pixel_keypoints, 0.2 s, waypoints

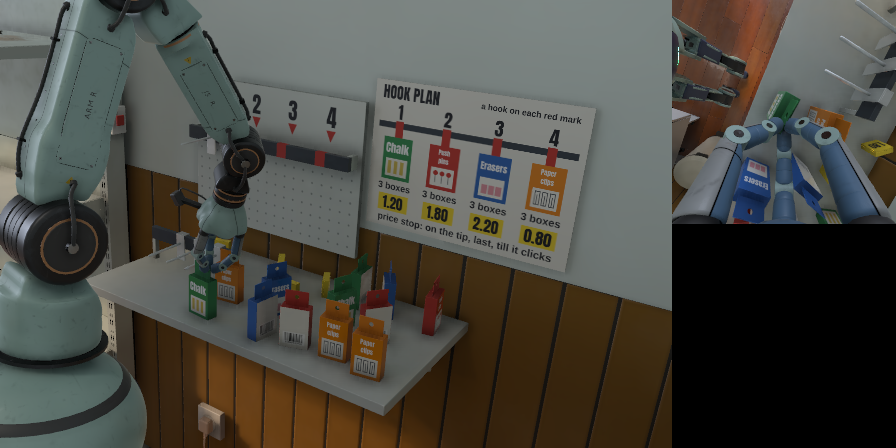R -241 77 1271, -32 81 50, 60 -23 76, 3, tips 0 -10 147, 7 5 147, -9 5 147. Base. Camera 626, 6 -94 -34

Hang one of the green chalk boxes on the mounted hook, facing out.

R388482500370561502377557498t500513493i488492491m513492492 B500500500
